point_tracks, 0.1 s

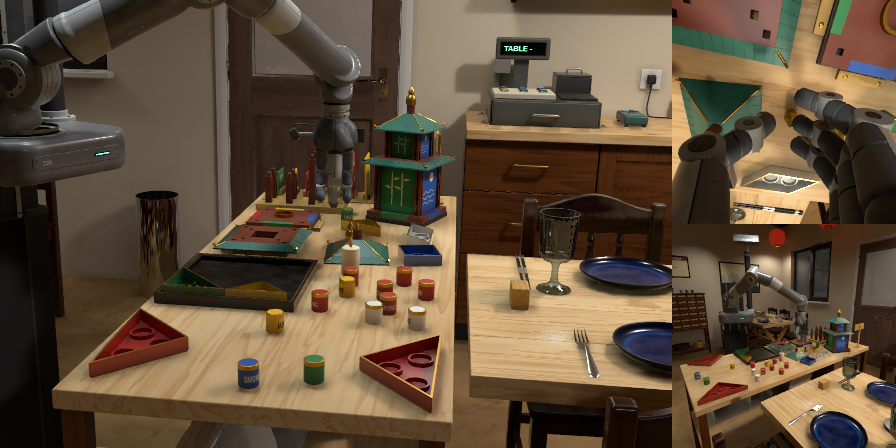R -5 -65 1853, -2 97 26, -1 -26 97, 17, tips 0 -21 175, 30 19 178, 0 19 178, -30 19 178. Base. Camera 515, 2 -97 -25
0: (334.1, 140.9, 1.823)
1: (332.9, 195.7, 1.835)
2: (332.8, 192.1, 1.871)
3: (0.000, -0.021, 0.175)
4: (0.030, 0.019, 0.178)
5: (0.000, 0.019, 0.178)
6: (-0.030, 0.019, 0.178)
base: (0.000, 0.000, 0.000)

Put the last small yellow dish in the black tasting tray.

0: (347.1, 137.9, 1.863)
1: (347.1, 191.5, 1.876)
2: (345.3, 188.1, 1.912)
3: (0.000, -0.022, 0.175)
